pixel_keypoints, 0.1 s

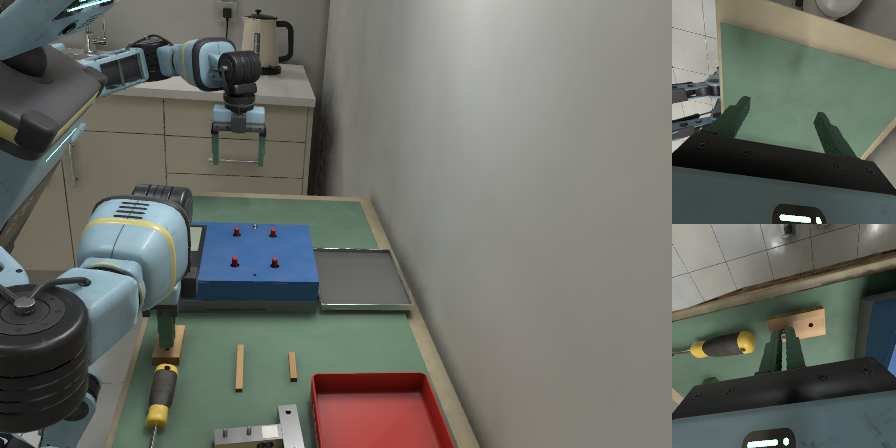R -254 169 849, -10 90 43, -13 -44 89, 8. L -224 -148 1296, -9 90 43, 99 2 15, 90. Base. Camera 1393, 9 -90 -43

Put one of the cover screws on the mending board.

R329568503331676507333663499 B500500500
